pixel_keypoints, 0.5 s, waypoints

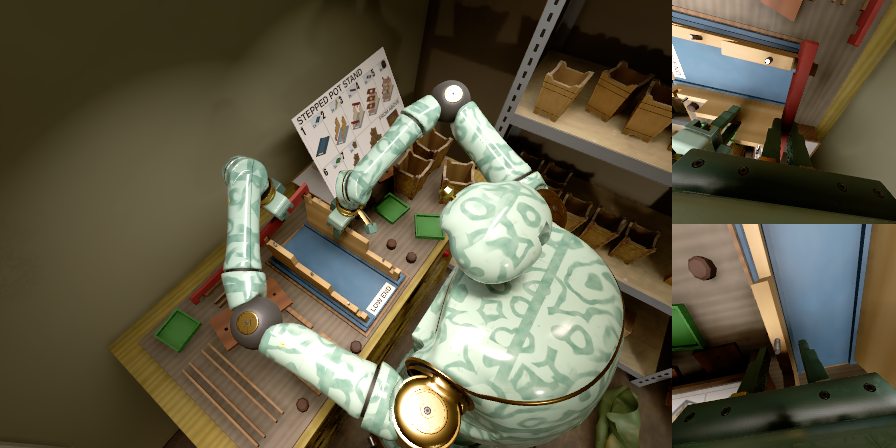R 19 14 1001, -11 48 87, -62 65 -44, 41. L -137 -27 911, 23 34 91, -78 -49 38, 9. Base. Camera 1739, -3 -57 -82

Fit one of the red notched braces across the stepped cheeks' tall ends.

R512473500512496500499517500 L428459517445484513451490517 B500500500
